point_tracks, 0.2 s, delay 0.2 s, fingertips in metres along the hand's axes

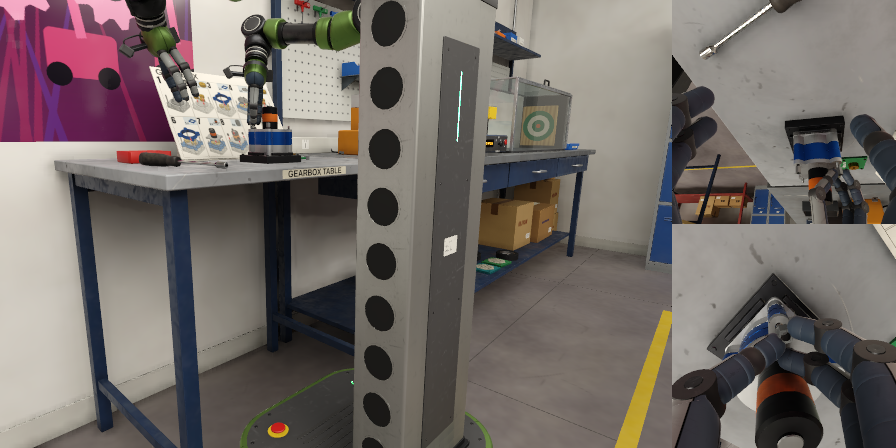R -226 -287 1157, -10 95 30, -13 -31 94, 0, tips 0 -8 145, 12 11 147, -12 2 144. L -344 -293 948, 31 87 38, -53 -17 83, 96, tips 0 57 146, 12 -56 146, -12 -56 146. Base. Camera 918, 1 -98 -20
0: (254.6, 72.2, 1.122)
1: (252.6, 118.6, 1.148)
2: (253.0, 118.1, 1.167)
3 thumb: (0.000, -0.008, 0.145)
4 index: (0.012, 0.011, 0.147)
5 middle: (-0.012, 0.002, 0.144)
10: (156.9, 37.4, 0.902)
11: (176.4, 94.9, 0.996)
12: (188.1, 90.7, 0.900)
13 thumb: (0.000, 0.057, 0.146)
14 index: (0.012, -0.056, 0.146)
15 middle: (-0.012, -0.056, 0.146)
base: (0.000, 0.000, 0.000)

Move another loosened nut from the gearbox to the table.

0: (250.2, 66.8, 1.125)
1: (249.1, 113.3, 1.154)
2: (252.2, 112.8, 1.173)
3 thumb: (0.000, -0.005, 0.144)
4 index: (0.012, 0.003, 0.144)
5 middle: (-0.012, 0.004, 0.145)
10: (156.8, 37.5, 0.902)
11: (176.4, 94.9, 0.996)
12: (188.1, 90.7, 0.900)
14 index: (0.012, -0.055, 0.146)
